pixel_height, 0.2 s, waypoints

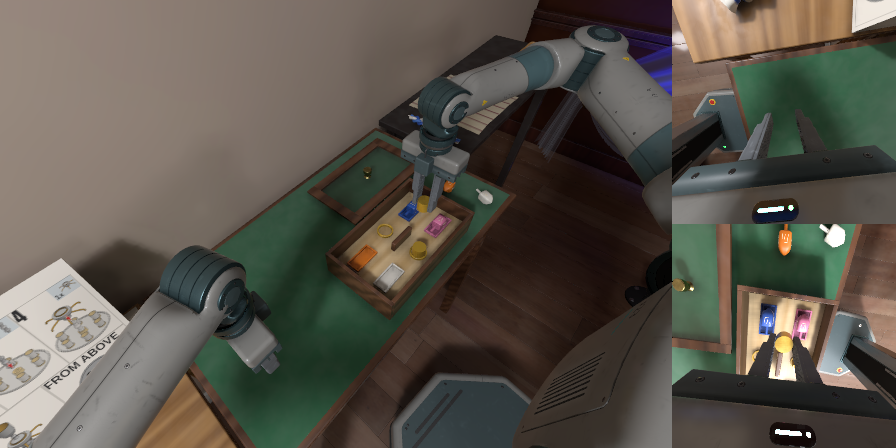R 170 585 520, 1 100 0, 72 -1 -69, 31. L -169 570 171, 0 100 0, -72 0 69, 42. Base. Camera 702, -6 78 62, 100 7 0

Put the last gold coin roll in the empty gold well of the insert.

R396211103500500501470 L262353132500500500500 B500500500
